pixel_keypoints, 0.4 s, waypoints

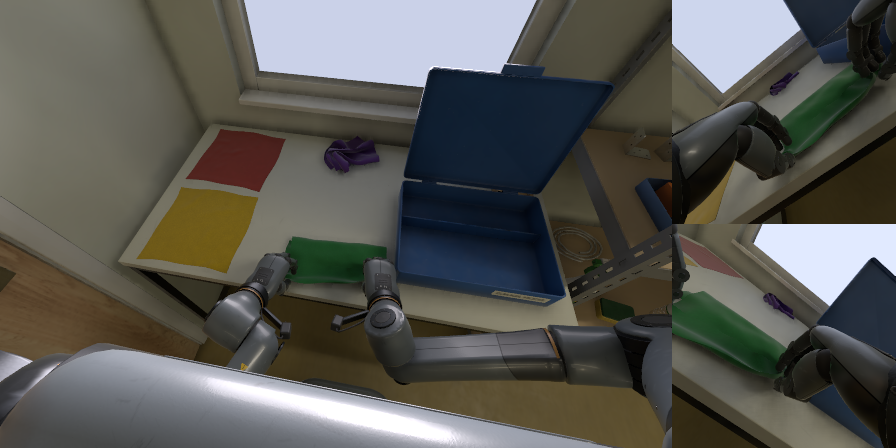R 80 131 694, -2 26 97, 10 -96 26, 9, tips 16 34 123, 25 59 125, 6 59 125, -14 63 122. L -116 129 697, 13 29 95, -23 94 -25, 12, tips 17 -34 122, 25 -62 124, 6 -64 124, -14 -62 121. Base. Head 10 56. Camera 1476, 0 -56 -83

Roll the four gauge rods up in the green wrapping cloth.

R540571499532591497533562503t501492500i501510500m500509500r500505499 L436564499450588498454560502t500509501i501494501m500496501r500494500 B500500500
